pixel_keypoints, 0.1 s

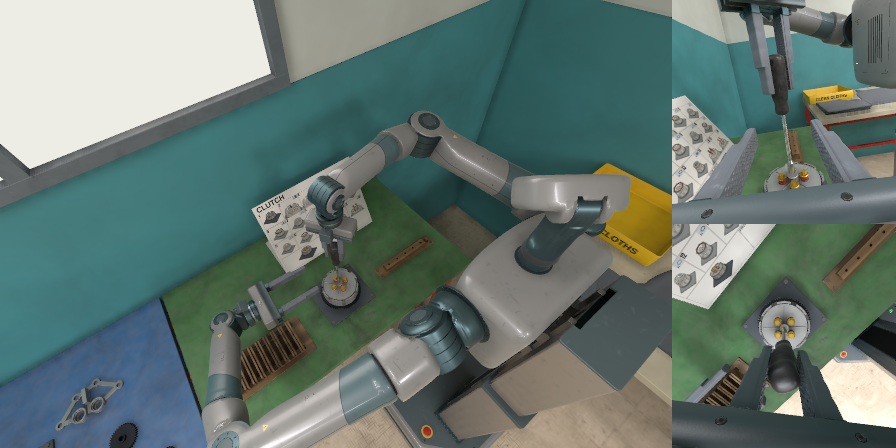R -3 88 916, 7 60 79, 94 24 -26, 33. L -83 168 928, 84 -45 30, 54 65 -54, 70. Base. Camera 1065, -8 -60 -80

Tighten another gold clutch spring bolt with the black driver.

R497506503497542494503540511 L436613500 B500500500
